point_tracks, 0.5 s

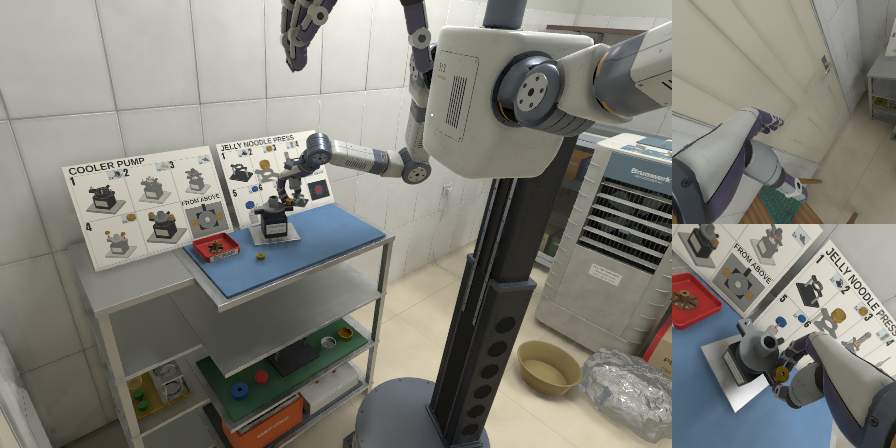R -150 -76 1280, -5 88 48, -77 -34 54, 23, tips 13 27 124, 23 67 125, 6 64 123, -10 43 56, -22 42 51. L 23 -148 348, -6 88 47, 97 -5 22, 96, tips 15 12 123, 21 -106 124, 4 -106 125, -13 -107 122, -28 -104 102. Camera 676, 6 -88 -47
0: (288.7, 164.5, 1.223)
1: (293.5, 201.7, 1.269)
2: (284.1, 197.5, 1.292)
3: (0.013, 0.027, 0.124)
4: (0.023, 0.067, 0.125)
5: (0.006, 0.064, 0.123)
6: (-0.010, 0.043, 0.056)
7: (-0.022, 0.042, 0.051)
10: (375.7, -120.6, 0.292)
11: (421.8, 57.5, 0.361)
12: (295.5, 51.8, 0.335)
13: (0.015, 0.012, 0.123)
14: (0.021, -0.106, 0.124)
15: (0.004, -0.106, 0.125)
16: (-0.013, -0.107, 0.122)
17: (-0.028, -0.104, 0.102)

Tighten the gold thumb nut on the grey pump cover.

0: (289.1, 164.5, 1.224)
1: (291.5, 200.7, 1.275)
2: (286.2, 198.6, 1.286)
3: (0.017, 0.047, 0.119)
4: (0.022, 0.058, 0.124)
5: (0.006, 0.058, 0.122)
6: (-0.010, 0.040, 0.062)
7: (-0.021, 0.039, 0.057)
10: (375.2, -120.6, 0.292)
11: (421.5, 57.4, 0.361)
12: (295.2, 51.6, 0.335)
